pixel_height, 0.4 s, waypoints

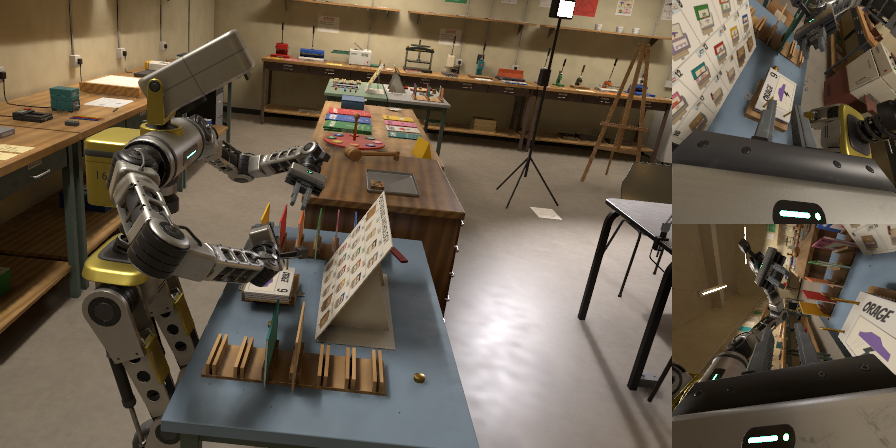R -107 536 1341, 1 -1 100, 38 93 1, 30. L -55 523 1552, -13 49 -86, -94 -35 -5, 22. Base. Camera 742, 3 35 94, 100 -10 0

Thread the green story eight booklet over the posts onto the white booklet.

R271232206 L315209165577522471500 B500500500
